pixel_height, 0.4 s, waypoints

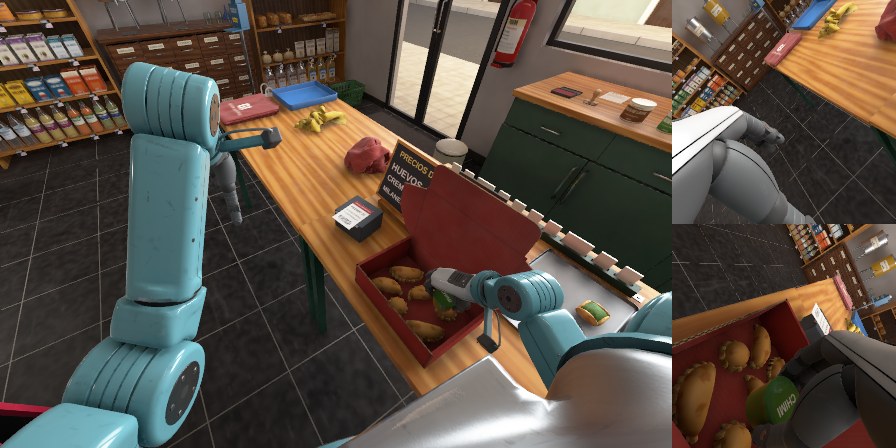R 246 565 314, 19 97 18, -68 0 74, 41, tips 16 16 124, 22 72 125, 4 72 126. L -185 305 364, 0 100 0, 43 0 -90, 96, tips 15 12 123, 21 -106 124, 4 -106 125. Base. Head -26 46. Camera 687, 0 72 70, 100 0 0

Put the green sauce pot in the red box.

R431290120500507500485t500511499i500493499m500495499 L228195382 B500500500
